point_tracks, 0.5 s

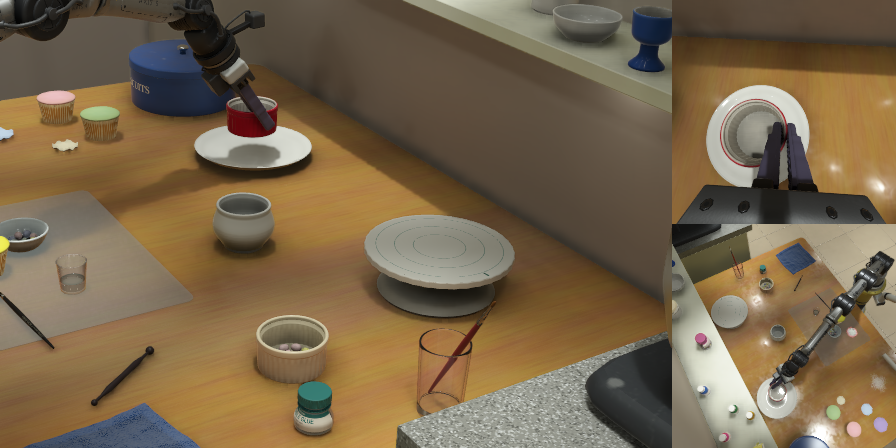R -117 -171 1835, 43 62 66, 51 44 -74, 7. Camera 1489, 4 -90 -44
0: (227.4, 66.9, 1.756)
1: (259.6, 115.8, 1.845)
2: (267.4, 121.9, 1.825)

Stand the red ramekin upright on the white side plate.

0: (226.0, 83.7, 1.774)
1: (258.6, 131.5, 1.862)
2: (264.4, 136.1, 1.847)
